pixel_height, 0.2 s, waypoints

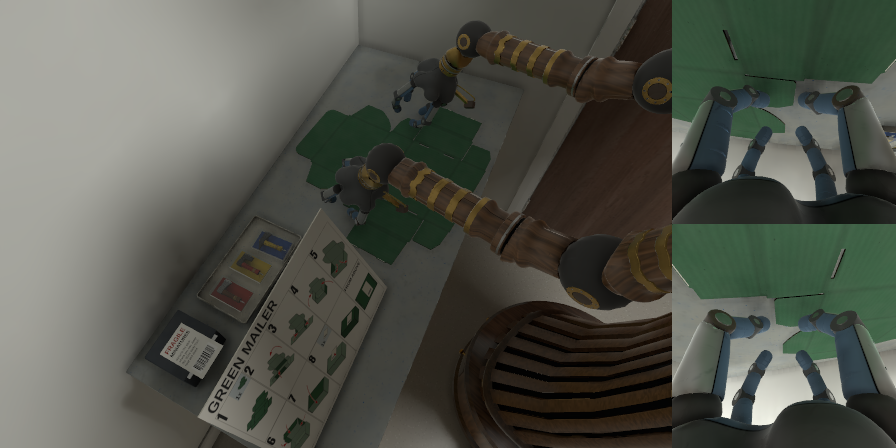R 159 922 920, -43 89 13, -89 -40 -21, 62, tips 0 -40 179, 41 0 179, 0 41 179, -41 0 179. L -31 932 630, -30 89 34, 18 40 -90, 62, tips 0 41 179, 41 0 178, 0 -41 178, -40 0 179. Base. Camera 972, -6 86 50, 100 7 0

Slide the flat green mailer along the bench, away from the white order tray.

R410113033501500500499t500500500i500500501m500500501r500500501 L349198027500500500501t500500499i500500500m500500500r499500499 B500500500
